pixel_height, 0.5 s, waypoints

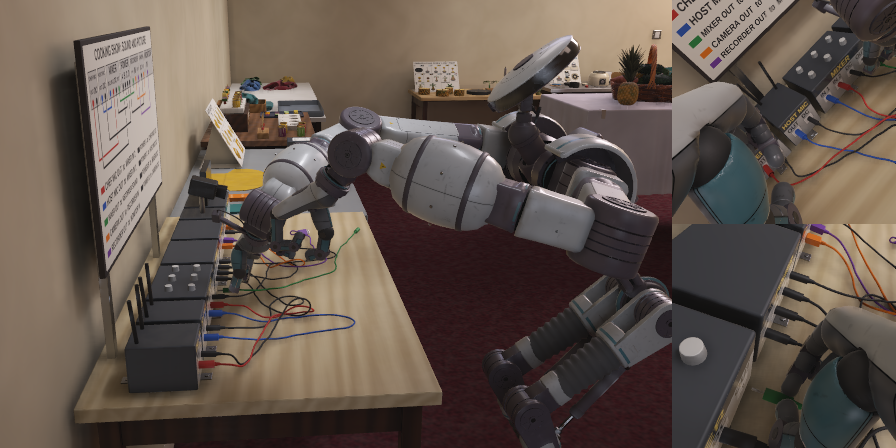R -249 671 1574, -27 94 -20, -5 19 98, 0, tips 25 45 133, 27 71 135, 9 56 79. L -70 471 1259, 0 100 0, 96 0 -29, 7, tips 24 -38 133, 26 -78 136, 8 -54 93. Base. Camera 702, 0 30 95, 100 0 0

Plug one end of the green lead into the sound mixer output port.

R229291033501502499500t501508497i502490494m500500500 L299260231500500500501t500501500i500500500m500500500 B500500500
